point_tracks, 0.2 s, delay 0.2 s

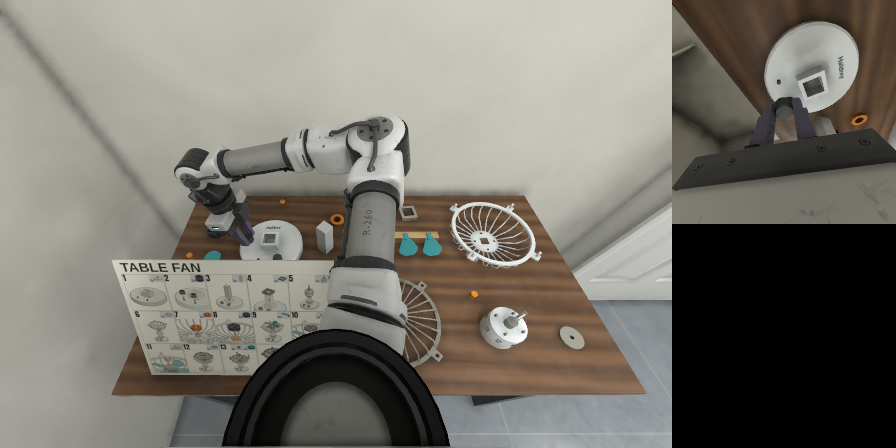R -234 33 696, 19 63 75, 17 -77 61, 25. Base. Head 0 52. Camera 700, 0 -62 -78
0: (222.7, 204.2, 0.606)
1: (242.6, 242.5, 0.683)
2: (249.0, 228.8, 0.710)
base: (0.000, 0.000, 0.000)
head: (-0.001, 0.900)

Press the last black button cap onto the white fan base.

0: (235.1, 225.3, 0.653)
1: (255.1, 255.2, 0.736)
2: (257.7, 249.2, 0.749)
head: (-0.003, 0.898)
